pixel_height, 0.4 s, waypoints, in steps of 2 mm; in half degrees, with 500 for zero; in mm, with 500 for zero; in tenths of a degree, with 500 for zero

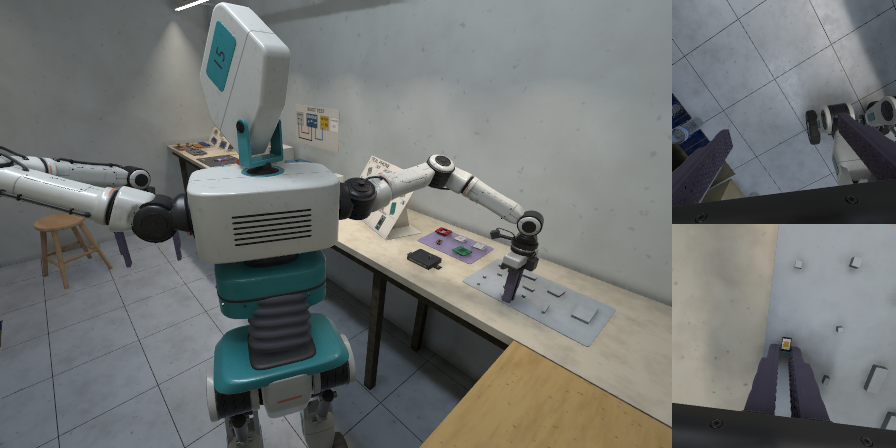R 566 631 836, 1 100 -1, 79 0 62, 13. L -548 532 859, 0 100 0, 95 0 32, 128. Base. Camera 1446, 1 42 91, 100 -2 0

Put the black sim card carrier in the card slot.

R509291417500500500492 L153258457 B500500500
